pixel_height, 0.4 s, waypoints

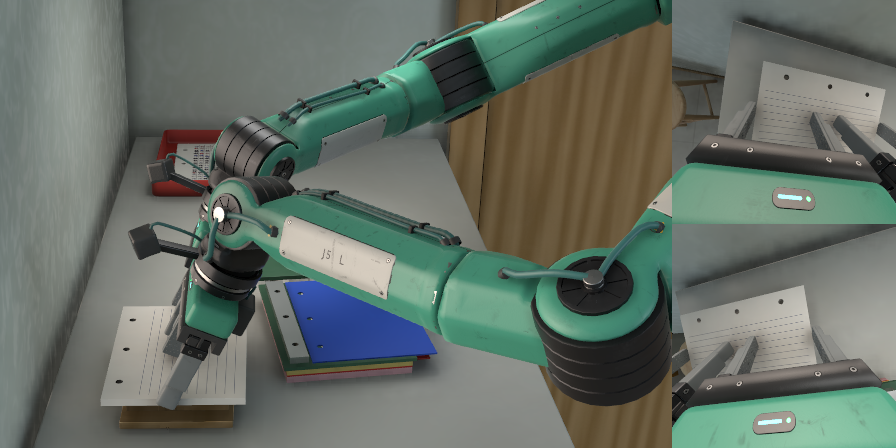R -166 608 1161, -42 90 -11, -4 10 99, 80. L -157 607 1029, -43 90 7, -6 -11 99, 80. Base. Camera 668, 1 39 92, 100 -3 0

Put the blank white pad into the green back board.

R179282103497499500498 L171331103502501500498 B500500500
